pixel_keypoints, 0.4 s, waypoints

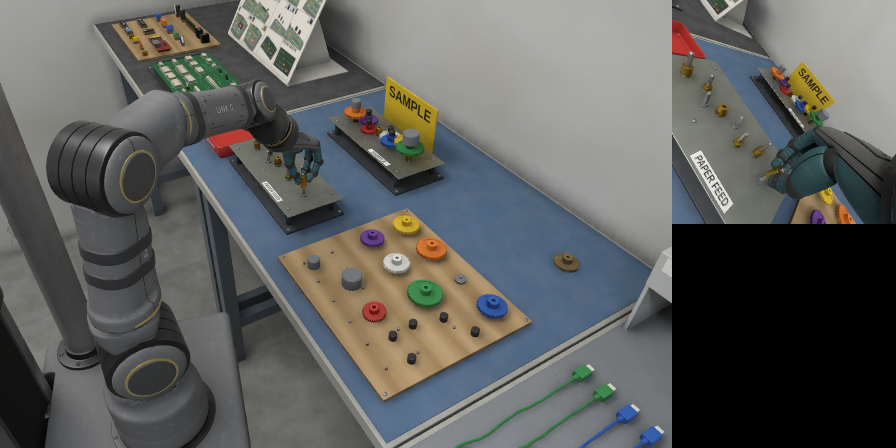R -62 -87 1032, -1 77 64, 75 -42 52, 6, tips 13 30 104, 20 49 105, 5 49 105. Base. Camera 669, 1 -77 -64

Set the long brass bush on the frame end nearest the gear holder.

R464351509461439509470434506t501508497i499496499m500497499 B500500500
